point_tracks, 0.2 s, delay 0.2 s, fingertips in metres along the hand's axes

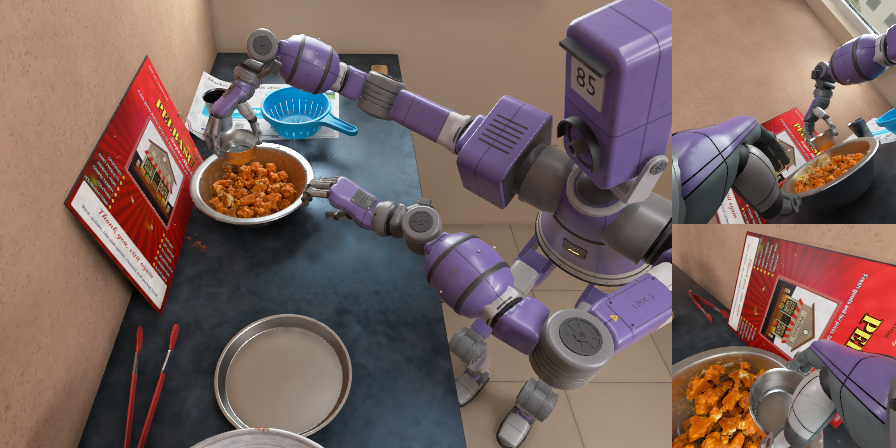R -222 -179 1119, 14 87 47, -89 32 -32, 79, tips 14 0 124, 21 95 125, 4 94 126, -13 88 122. L -27 -40 977, -63 18 76, 60 73 33, 38, tips 15 -21 124, 21 -74 125, 4 -73 125, -12 -74 122. Camera 1652, 1 -69 -72
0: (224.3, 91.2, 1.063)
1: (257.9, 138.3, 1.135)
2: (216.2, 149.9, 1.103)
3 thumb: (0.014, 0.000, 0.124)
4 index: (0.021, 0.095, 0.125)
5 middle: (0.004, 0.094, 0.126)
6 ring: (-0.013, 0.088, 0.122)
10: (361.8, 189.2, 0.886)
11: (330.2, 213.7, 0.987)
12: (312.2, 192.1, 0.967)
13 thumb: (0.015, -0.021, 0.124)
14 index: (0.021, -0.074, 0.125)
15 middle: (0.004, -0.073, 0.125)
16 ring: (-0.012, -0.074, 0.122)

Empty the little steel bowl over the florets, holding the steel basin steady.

0: (224.2, 90.8, 1.065)
1: (254.7, 138.5, 1.134)
2: (219.4, 148.4, 1.108)
3 thumb: (0.015, 0.017, 0.125)
4 index: (0.020, 0.083, 0.126)
5 middle: (0.004, 0.090, 0.126)
6 ring: (-0.013, 0.087, 0.122)
10: (356.6, 199.6, 0.921)
11: (322.8, 215.6, 1.022)
12: (310.5, 191.3, 1.003)
13 thumb: (0.015, -0.020, 0.124)
15 middle: (0.004, -0.074, 0.125)
